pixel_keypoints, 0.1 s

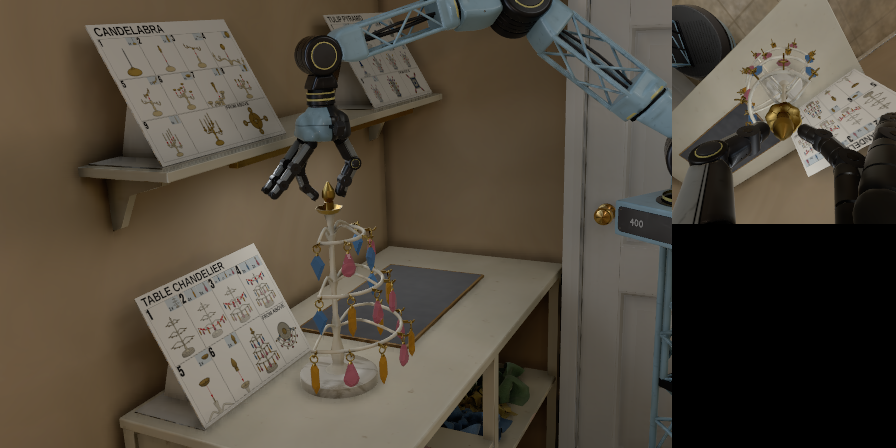R -20 -76 1632, 6 97 25, -94 14 -31, 37, tips 0 -31 176, 30 123 159, 0 29 178, -30 122 159. Base. Camera 788, -5 -97 -26

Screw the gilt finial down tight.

R486362499498442504481449494t500500500i500503497m500500500r500503497 B500500500
